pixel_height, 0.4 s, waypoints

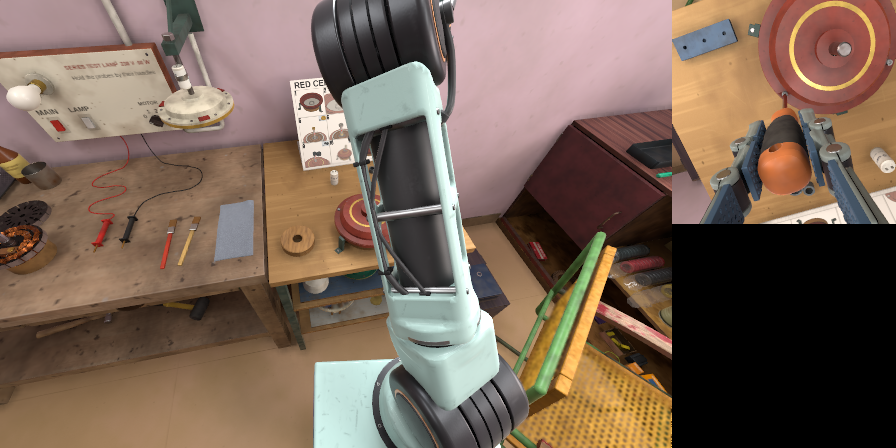R 164 450 569, 0 100 -1, -99 -1 -16, 31. Base. Camera 670, 0 78 62, 100 0 0

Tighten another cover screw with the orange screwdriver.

R396162218500610499470 B500500500
